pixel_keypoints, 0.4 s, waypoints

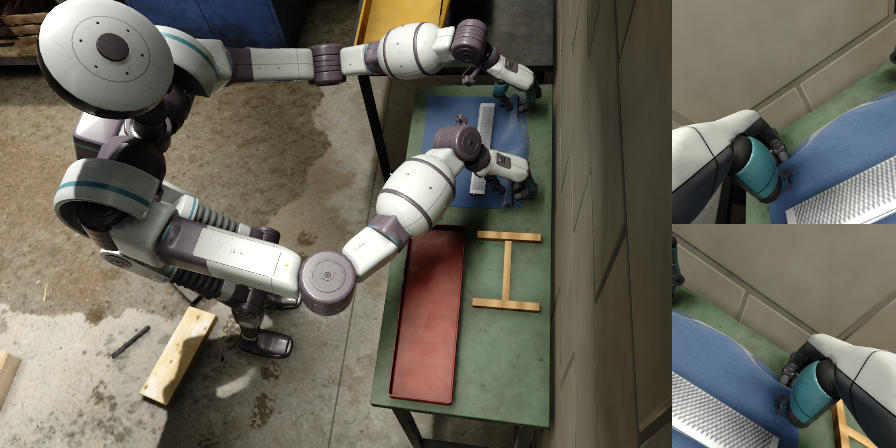R 437 -86 1539, 21 49 84, 96 5 -27, 18, tips 23 43 150, 30 80 153, 6 83 153. L 491 -325 1664, 21 49 84, -96 -5 27, 14, tips 23 -45 150, 29 -78 152, 6 -82 153. Base. Camera 2190, -21 -49 -85

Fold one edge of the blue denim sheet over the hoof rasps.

R668409505662450503671450505t500506499i500494499m500494500 L675280505669325504677325506t500494499i500507499m500505500 B501500500
